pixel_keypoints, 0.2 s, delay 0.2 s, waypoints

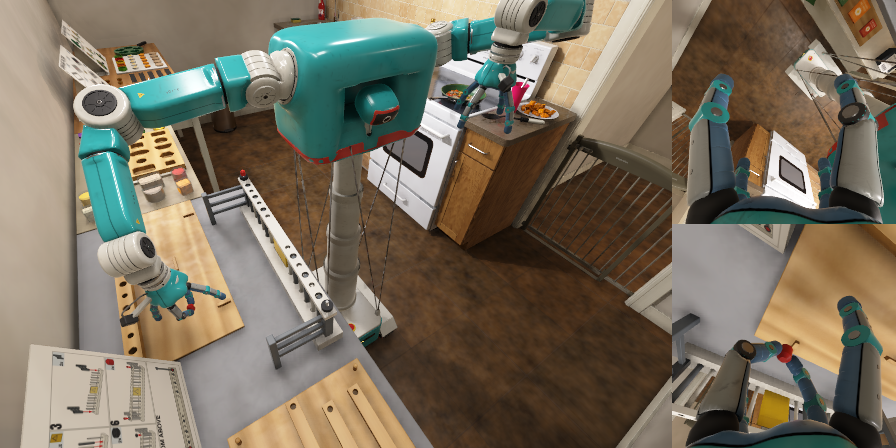R -340 193 718, 17 65 75, -26 -70 66, 11, tips 0 -12 122, 75 0 122, 0 12 122, -76 0 122. L 353 -260 747, -3 72 69, -84 36 -41, 126, tips 0 73 123, 73 0 123, 0 -73 123, -73 0 123. Base. Camera 764, 3 -72 -69

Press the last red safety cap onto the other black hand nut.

R374572440400619455399607445t500508496i500500500m500488494r501500500 L663259500623349500662329500 B500500500
